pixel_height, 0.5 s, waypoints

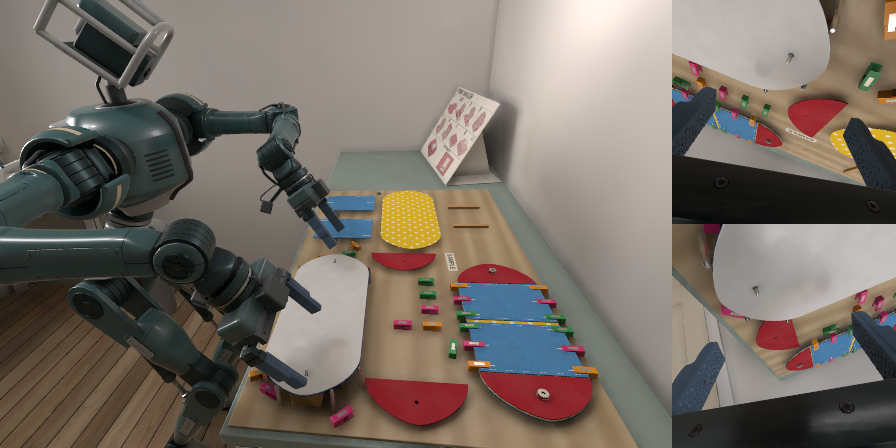R -70 385 399, 59 80 9, 14 -21 97, 110. L -28 384 711, 54 80 -25, 13 21 97, 110. Base. Camera 494, -3 45 89, 100 7 0

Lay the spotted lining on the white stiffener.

R355264107500499500500 L365198108500500500500 B500500500
